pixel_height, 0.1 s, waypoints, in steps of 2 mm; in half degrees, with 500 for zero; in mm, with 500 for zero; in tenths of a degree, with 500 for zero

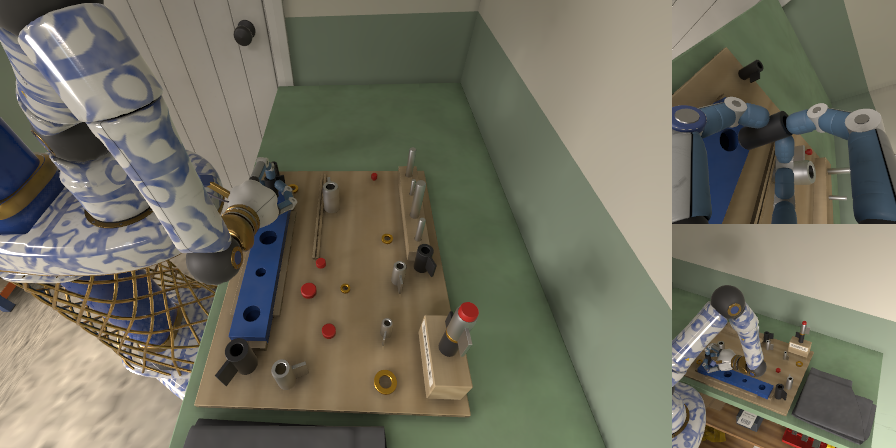R -146 451 505, 16 27 95, 88 -47 -1, 17, tips 0 -23 133, 9 6 132, -13 9 133. Base. Camera 1402, -3 76 65, 100 4 0

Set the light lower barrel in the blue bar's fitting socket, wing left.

R271179474501500500486t500510495i497498498m509488490 B499500500
